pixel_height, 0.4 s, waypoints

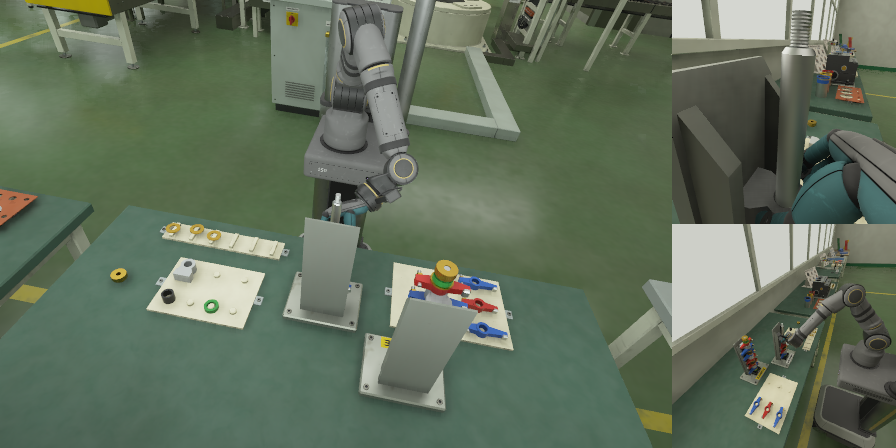R 43 534 525, -14 74 -65, -99 -3 17, 14, tips 13 21 104, 12 58 105, 6 38 53. Base. Camera 721, 7 66 75, 100 -10 0

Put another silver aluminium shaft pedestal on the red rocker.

R330250178500500500486t501511497i502489497m500500500 B500500500
